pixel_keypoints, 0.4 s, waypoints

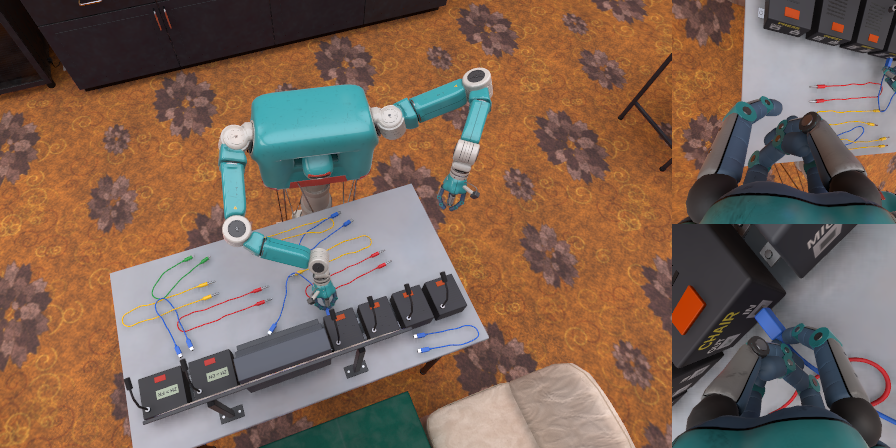R -34 302 1677, 11 83 55, -31 -50 81, 0, tips 0 15 99, 7 0 121, 0 -15 77, -8 0 121. L 383 -58 1580, -12 78 61, -24 58 -78, 0, tips 0 -15 99, 12 0 123, 0 15 77, -12 0 123. Base. Camera 1659, 1 -47 -88

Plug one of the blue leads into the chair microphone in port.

R487591495493633492490625497t500508488i490500494m500498502r509500495 L620430500610478497610470502t500491487i500500500m500502502r500500500
